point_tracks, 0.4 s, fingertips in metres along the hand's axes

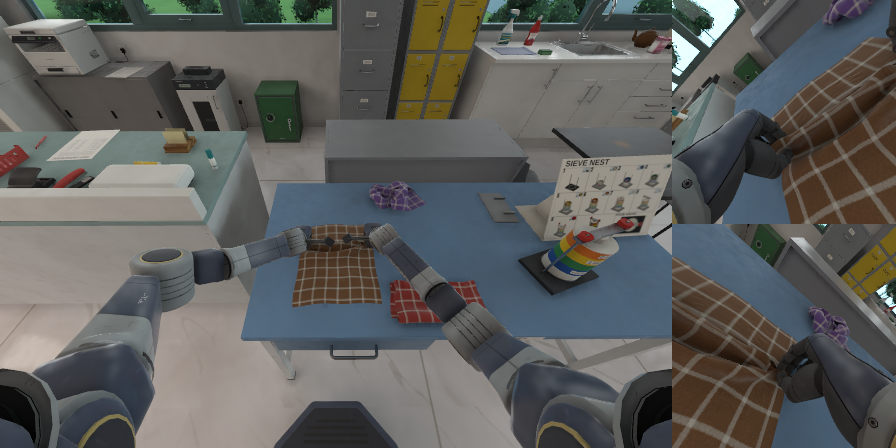R 118 76 906, -1 60 80, 0 -80 60, 0, tips 17 46 119, 21 61 124, 4 62 124, -13 60 122, -28 62 109. L -105 84 900, 0 60 80, 0 80 -60, 0, tips 17 -44 121, 21 -58 124, 5 -57 123, -12 -57 122, -28 -59 110. Base. Head 0 48. Camera 1541, 0 -67 -75
0: (371.0, 224.2, 0.810)
1: (367.1, 245.9, 0.900)
2: (366.7, 241.3, 0.912)
3 thumb: (0.017, 0.046, 0.119)
4 index: (0.021, 0.061, 0.124)
5 middle: (0.004, 0.062, 0.124)
6 ring: (-0.013, 0.060, 0.122)
7 little: (-0.028, 0.062, 0.109)
10: (303.0, 226.7, 0.804)
11: (306.2, 248.3, 0.894)
12: (306.6, 243.7, 0.906)
13 thumb: (0.017, -0.044, 0.121)
14 index: (0.021, -0.058, 0.124)
15 middle: (0.005, -0.057, 0.123)
16 ring: (-0.012, -0.057, 0.122)
17 little: (-0.028, -0.059, 0.110)
base: (0.000, 0.000, 0.000)
head: (0.001, 0.839)

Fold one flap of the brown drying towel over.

0: (371.1, 226.4, 0.809)
1: (367.1, 247.0, 0.902)
2: (366.7, 242.3, 0.913)
3 thumb: (0.020, 0.069, 0.107)
4 index: (0.020, 0.041, 0.117)
5 middle: (0.004, 0.053, 0.121)
6 ring: (-0.013, 0.058, 0.122)
7 little: (-0.028, 0.060, 0.109)
10: (302.8, 228.4, 0.803)
11: (306.2, 248.7, 0.896)
12: (306.5, 243.9, 0.908)
13 thumb: (0.020, -0.069, 0.107)
14 index: (0.019, -0.038, 0.116)
15 middle: (0.004, -0.049, 0.121)
16 ring: (-0.012, -0.053, 0.122)
17 little: (-0.028, -0.056, 0.110)
